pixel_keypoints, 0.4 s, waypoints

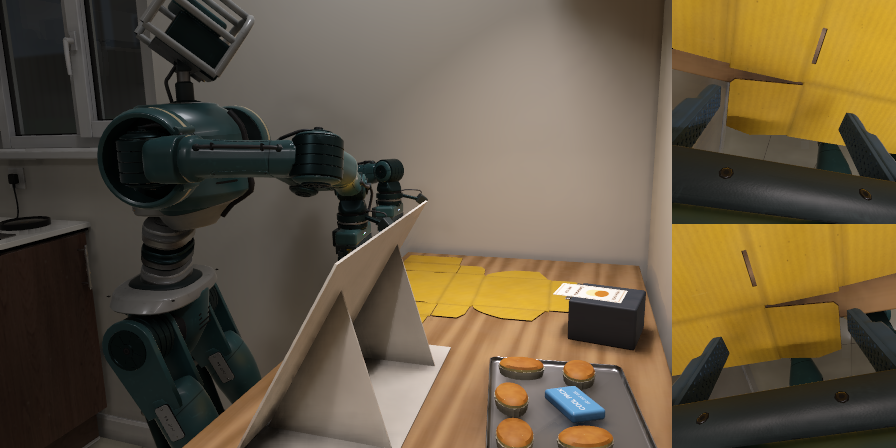R 45 123 1318, 6 97 24, -35 24 -91, 110. L 145 68 1575, 3 99 15, -35 15 -93, 110. Base. Camera 431, -4 -98 -20

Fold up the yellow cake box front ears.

R515524500527587500508617500 L553487508547560508560546507 B500500500
